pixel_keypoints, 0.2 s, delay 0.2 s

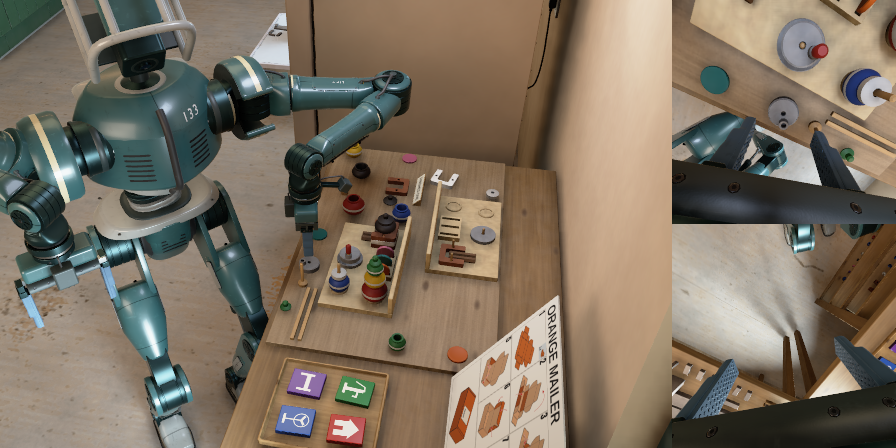R -434 133 1132, 2 76 65, 85 -36 39, 110. L -61 34 1493, 2 76 65, 4 65 -76, 63. Base. Camera 1088, -2 -76 -65

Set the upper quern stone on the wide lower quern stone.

R219539500 L469472512472554511471516511 B500500500
